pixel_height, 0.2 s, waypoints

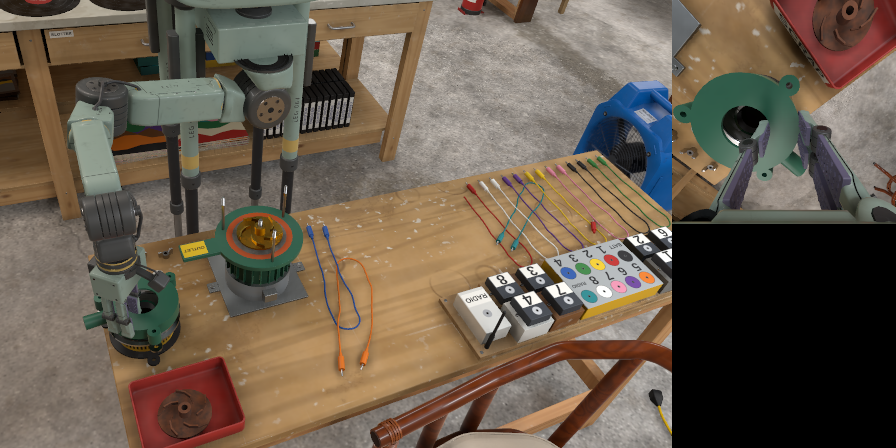R -255 898 661, 0 100 0, -27 0 -96, 34. Base. Camera 998, 9 69 72, 99 -13 0

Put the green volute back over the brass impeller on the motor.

R126292163500501500494 B500500500
